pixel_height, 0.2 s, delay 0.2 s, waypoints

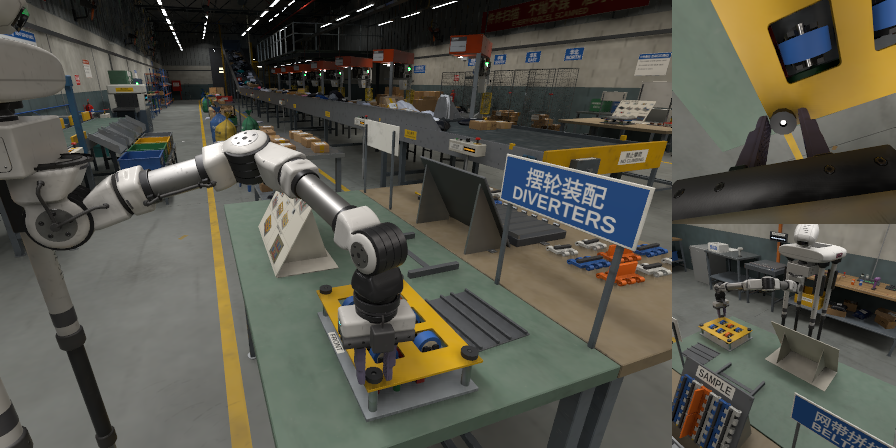R 59 445 476, 1 100 0, 99 -1 17, 34. Base. Camera 534, 0 36 93, 100 1 0

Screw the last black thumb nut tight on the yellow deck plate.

R373372088500500500466 B500500500
